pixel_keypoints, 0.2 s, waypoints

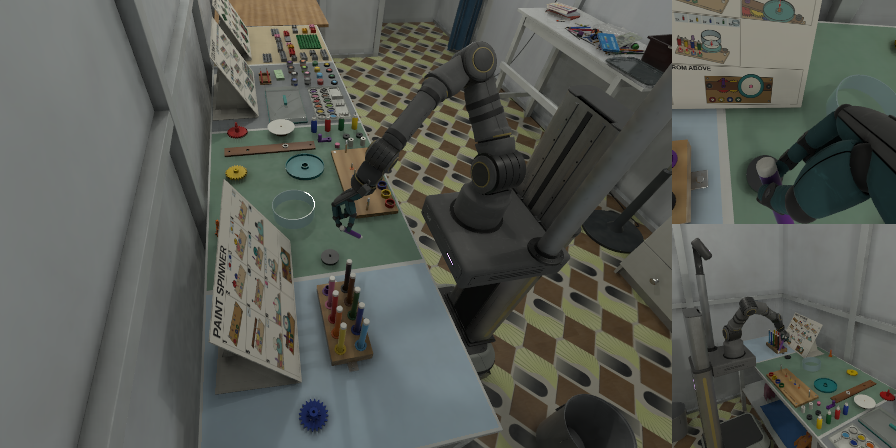R 25 9 940, 8 94 34, -85 -12 52, 2, tips 13 30 104, 13 51 105, 5 38 53. Base. Camera 858, 5 -67 -74

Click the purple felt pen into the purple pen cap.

R502440487508511475503510469t502512496i502489496m500500500 B500500500
